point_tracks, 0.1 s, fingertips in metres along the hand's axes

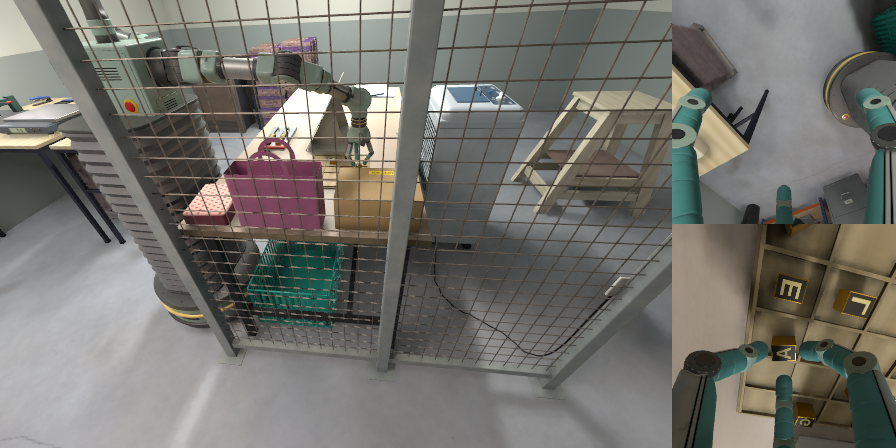R 94 -265 1172, 4 78 63, -92 -22 32, 36, tips 0 -26 146, 22 13 146, -22 13 146. L -1056 -712 1449, 4 78 63, 98 7 -16, 142, tips 0 82 147, 71 -41 147, -71 -41 147. Base. Camera 579, -5 -78 -63
0: (357.8, 131.6, 1.097)
1: (363.8, 160.8, 1.163)
2: (351.2, 158.9, 1.181)
3 thumb: (0.000, -0.026, 0.146)
4 index: (0.022, 0.013, 0.146)
5 middle: (-0.022, 0.013, 0.146)
10: (118.7, 58.9, 1.374)
11: (144.7, 85.4, 1.436)
12: (117.4, 85.5, 1.462)
13 thumb: (0.000, 0.082, 0.147)
14 index: (0.071, -0.041, 0.147)
15 middle: (-0.071, -0.041, 0.147)
base: (0.000, 0.000, 0.000)

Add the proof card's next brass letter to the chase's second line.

0: (357.8, 134.7, 1.104)
1: (363.9, 163.5, 1.170)
2: (351.3, 161.6, 1.188)
3 thumb: (0.000, -0.026, 0.147)
4 index: (0.023, 0.013, 0.147)
10: (118.8, 58.9, 1.374)
11: (144.7, 85.4, 1.436)
12: (117.5, 85.5, 1.462)
